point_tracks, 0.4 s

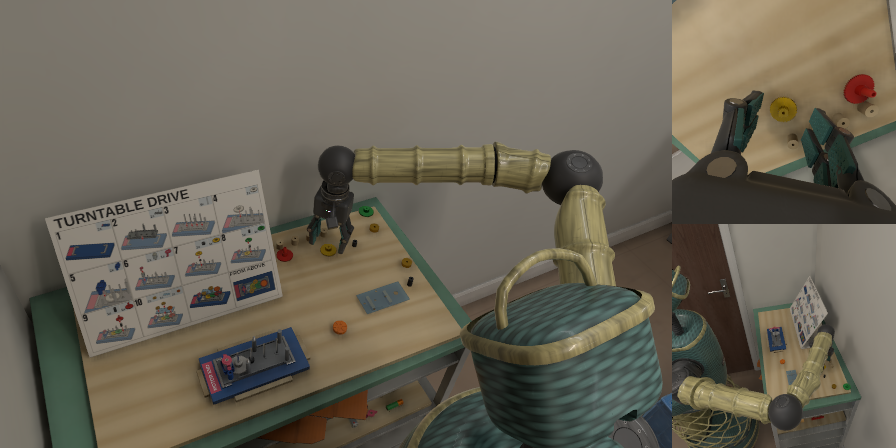R -16 35 1364, -9 69 71, -94 -30 18, 62. Camera 1059, 8 -70 -71
0: (332.6, 201.8, 1.279)
1: (344.3, 242.2, 1.357)
2: (312.8, 232.0, 1.372)

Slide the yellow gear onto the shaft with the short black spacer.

0: (331.9, 210.1, 1.298)
1: (340.4, 248.6, 1.377)
2: (315.5, 240.4, 1.389)
